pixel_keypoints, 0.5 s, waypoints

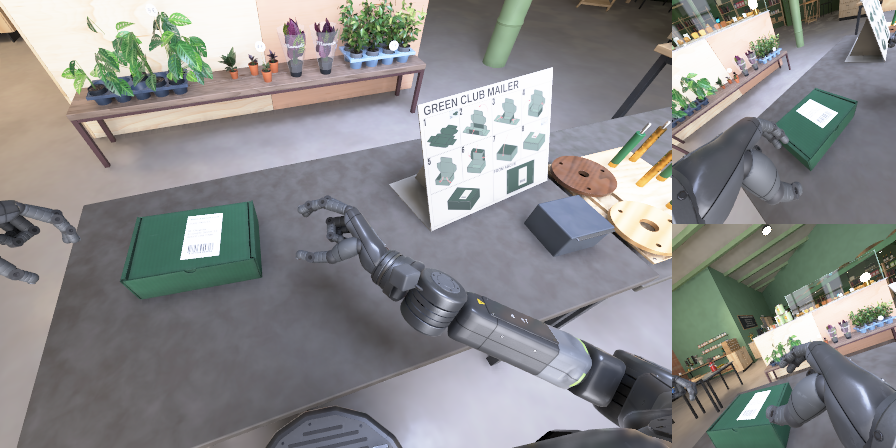R -50 14 500, -95 5 32, 5 -95 30, 59, tips 15 10 125, 24 84 126, 6 84 126, -10 40 66, -22 40 59. L -452 49 476, 33 66 68, -22 75 -62, 61, tips 15 -9 124, 24 -85 125, 7 -84 125, -10 -40 66, -22 -39 60. Base. Head -10 48. Camera 596, 1 -64 -77

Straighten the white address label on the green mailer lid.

done
